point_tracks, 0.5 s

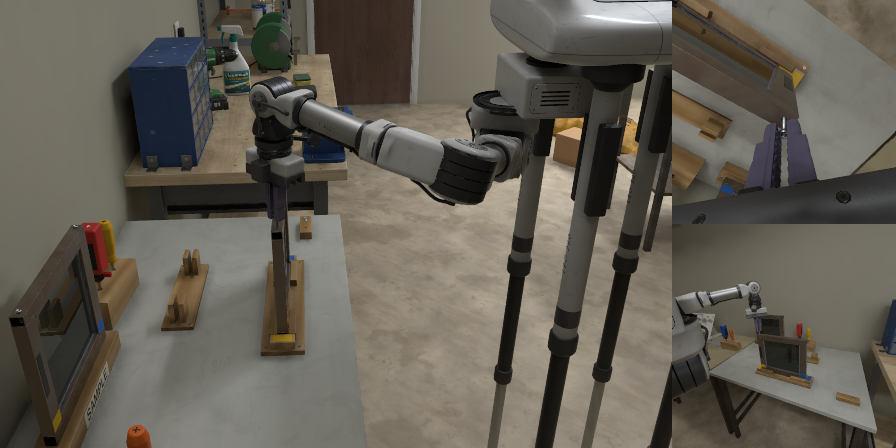R -114 -21 1262, -1 89 45, 74 31 -60, 8. Base. Camera 852, -1 -89 -45
0: (273.4, 152.4, 1.209)
1: (270.2, 209.7, 1.271)
2: (280.2, 214.1, 1.254)
base: (0.000, 0.000, 0.000)

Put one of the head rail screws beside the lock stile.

0: (273.6, 156.4, 1.212)
1: (271.8, 214.0, 1.272)
2: (279.0, 217.2, 1.260)
